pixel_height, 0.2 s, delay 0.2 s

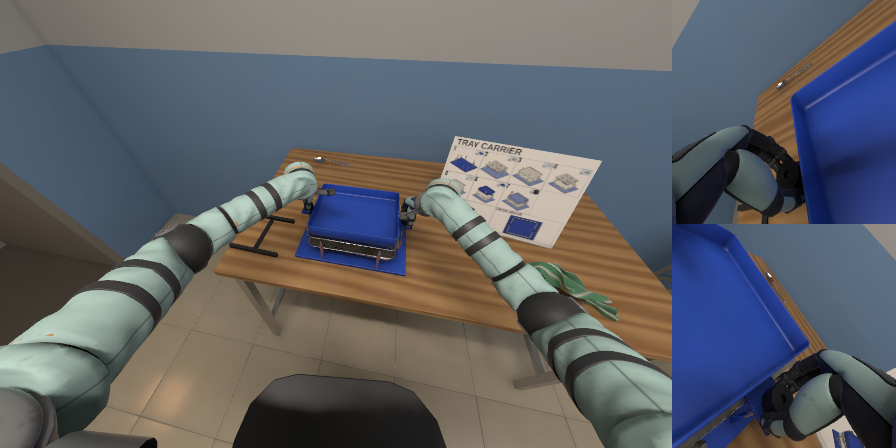R 222 522 482, 1 100 -1, -6 1 100, 28, tips 13 20 105, 17 61 106, 3 61 105. L -96 519 548, 1 100 -1, 21 -1 -98, 26, tips 11 -22 104, 18 -61 105, 3 -59 105. Base. Head 4 44. Camera 648, 0 74 67, 100 1 0

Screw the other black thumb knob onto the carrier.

R406219127500537501480t503531488i500479494m500490497 L307205129501537501482t505466485i499522493m500512496 B500500500 E499500
